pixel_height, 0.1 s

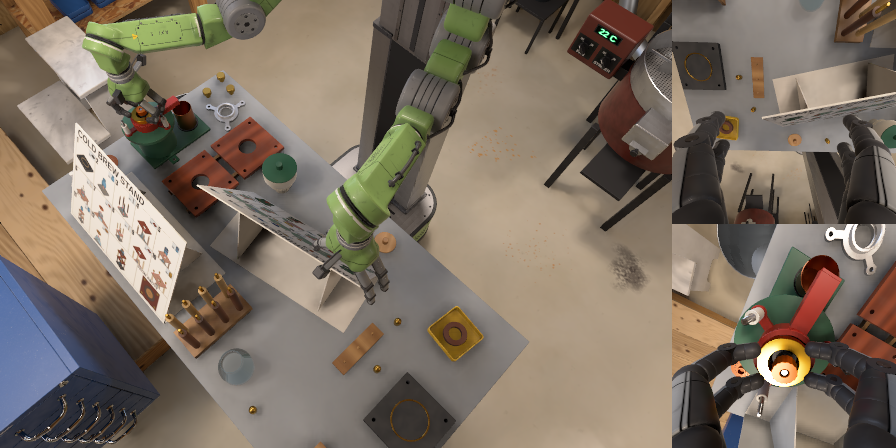R -485 1046 809, 0 100 0, 96 0 -28, 42, tips 19 -30 131, 18 29 131, -18 29 131, -18 -30 131. L 50 874 323, 0 100 0, -70 0 72, 126, tips 18 74 147, 18 -74 147, -18 -74 147, -18 74 147. Base. Camera 1188, 2 90 43, 100 -3 0

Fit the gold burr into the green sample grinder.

R143114142500500500485t500506497i500491497m500490496r500510496 L349265313 B500500500
